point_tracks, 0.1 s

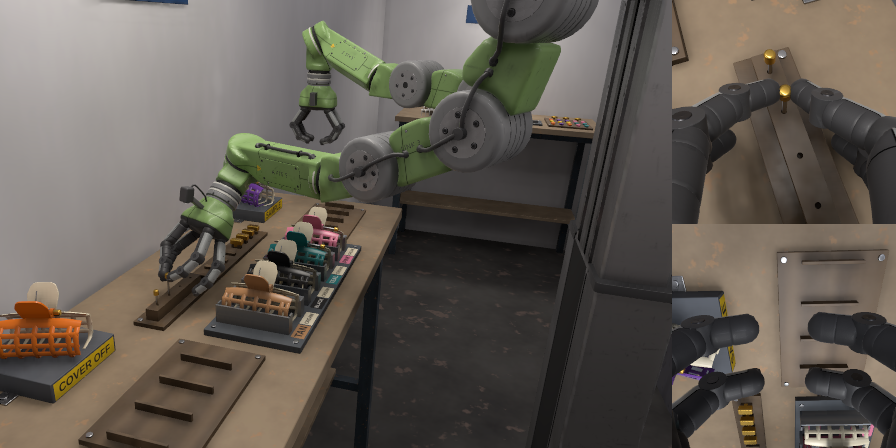R -50 -208 1412, -5 94 35, 97 13 -23, 26, tips 18 -21 131, 18 21 131, -18 20 130, -18 -20 130. L -276 90 940, -44 85 -30, -82 -24 53, 4, tips 19 10 147, 18 -10 146, -18 -40 147, -18 41 147. Base. Camera 1333, 4 -94 -35
0: (317.4, 95.5, 1.370)
1: (307.4, 141.8, 1.417)
2: (324.3, 143.6, 1.407)
3: (0.018, -0.021, 0.131)
4: (0.018, 0.021, 0.131)
5: (-0.018, 0.020, 0.130)
6: (-0.018, -0.020, 0.130)
10: (210.3, 216.7, 0.976)
11: (170.4, 273.5, 0.946)
12: (179.6, 277.5, 0.933)
13: (0.019, 0.010, 0.147)
14: (0.018, -0.010, 0.146)
15: (-0.018, -0.040, 0.147)
16: (-0.018, 0.041, 0.147)
base: (0.000, 0.000, 0.000)

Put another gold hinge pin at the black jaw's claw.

0: (317.6, 95.5, 1.370)
1: (307.5, 141.8, 1.417)
2: (324.5, 143.5, 1.406)
5: (-0.018, 0.021, 0.130)
10: (210.9, 203.5, 0.967)
11: (171.5, 260.9, 0.937)
12: (179.5, 264.3, 0.927)
13: (0.018, 0.005, 0.145)
14: (0.018, -0.002, 0.143)
15: (-0.018, -0.041, 0.147)
